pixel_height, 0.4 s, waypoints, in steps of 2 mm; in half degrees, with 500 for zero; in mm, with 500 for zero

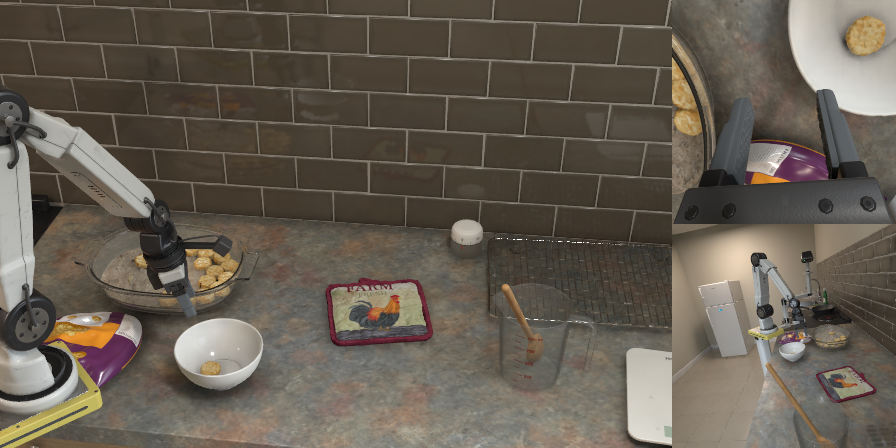R -278 1021 1327, 24 97 7, 16 3 -99, 42. Camera 2045, -1 55 84, 100 2 0

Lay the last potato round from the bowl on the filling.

R203325507498532501500
